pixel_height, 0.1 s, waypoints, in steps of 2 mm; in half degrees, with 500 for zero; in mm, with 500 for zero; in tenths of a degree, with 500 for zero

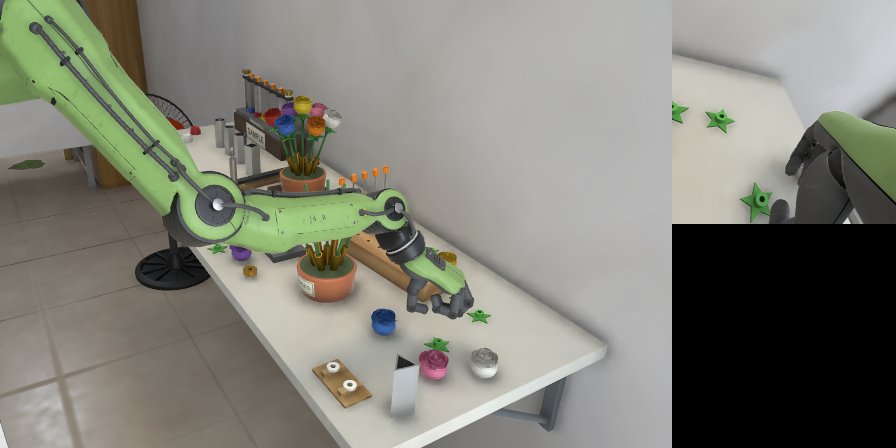R 184 590 830, 1 100 0, 98 -1 -20, 17, tips 17 24 107, 17 67 108, 6 43 74, -10 40 66. Base. Camera 1492, 1 45 89, 100 -2 0

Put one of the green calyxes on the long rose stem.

R438318451500501500497t500501499i500497499m500500500r500500500 B500500500
